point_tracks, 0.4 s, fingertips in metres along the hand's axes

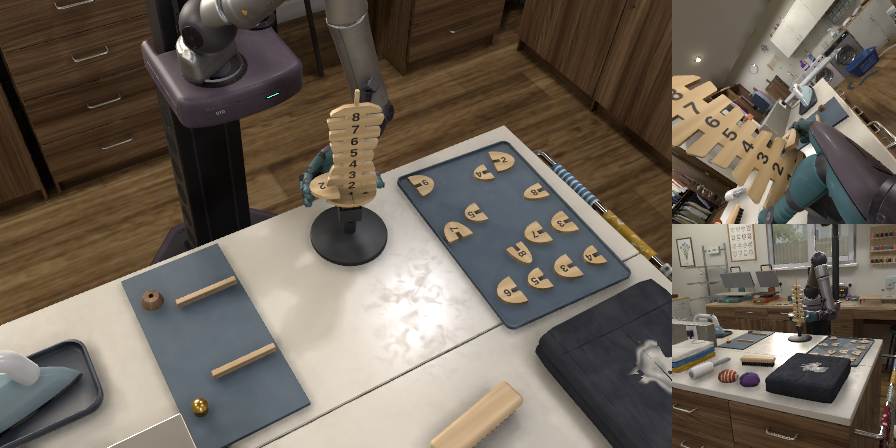R 18 -63 1288, 24 76 -61, -97 15 -20, 96, tips 15 -16 120, 21 118 116, 4 111 120, -13 115 117, -28 112 97. Base. Camera 1950, 1 -66 -75
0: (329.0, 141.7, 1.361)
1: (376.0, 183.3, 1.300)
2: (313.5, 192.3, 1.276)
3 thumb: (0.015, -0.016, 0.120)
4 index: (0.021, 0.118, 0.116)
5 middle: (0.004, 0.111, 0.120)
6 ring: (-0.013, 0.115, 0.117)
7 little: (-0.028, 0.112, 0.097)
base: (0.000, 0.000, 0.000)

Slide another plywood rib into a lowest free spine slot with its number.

0: (328.5, 141.9, 1.361)
1: (374.3, 183.8, 1.299)
2: (313.9, 192.3, 1.276)
3 thumb: (0.014, 0.009, 0.125)
4 index: (0.021, 0.101, 0.122)
5 middle: (0.004, 0.107, 0.121)
6 ring: (-0.013, 0.114, 0.118)
7 little: (-0.028, 0.110, 0.098)
